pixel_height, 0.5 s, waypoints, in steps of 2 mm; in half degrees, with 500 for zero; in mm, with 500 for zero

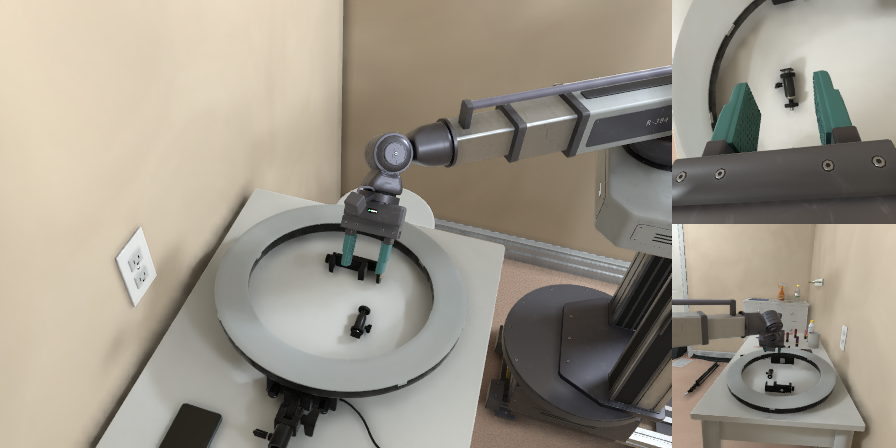R 51 774 663, -21 72 -66, -95 0 30, 47. Camera 1680, 0 72 70, 100 -1 0

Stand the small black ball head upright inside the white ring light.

R363306392498501501500
